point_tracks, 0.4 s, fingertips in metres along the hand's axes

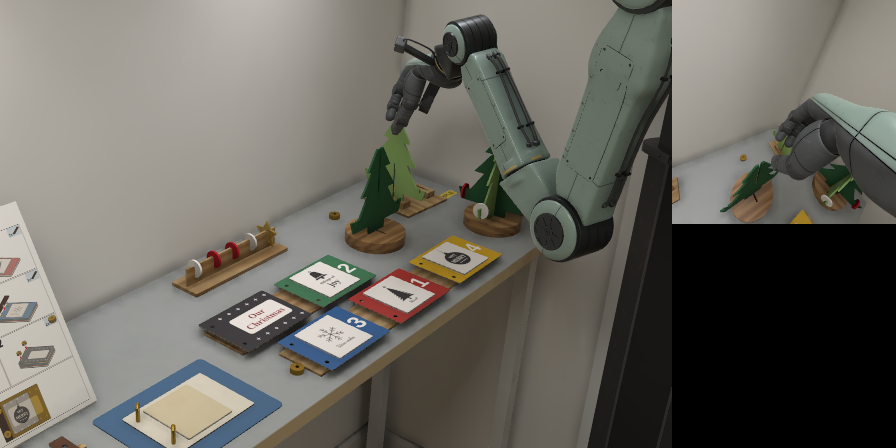R 113 -191 1807, -39 77 50, 4 -53 85, 24, tips 20 34 148, 30 77 150, 8 78 150, -13 48 80. Camera 862, 5 -90 -44
0: (425.4, 62.6, 1.747)
1: (396.8, 124.0, 1.788)
2: (396.5, 113.5, 1.826)
3 thumb: (0.020, 0.034, 0.148)
4 index: (0.030, 0.077, 0.150)
5 middle: (0.008, 0.078, 0.150)
6 ring: (-0.013, 0.048, 0.080)

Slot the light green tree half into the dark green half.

0: (455.1, 79.5, 1.780)
1: (419.3, 133.4, 1.833)
2: (425.4, 123.6, 1.869)
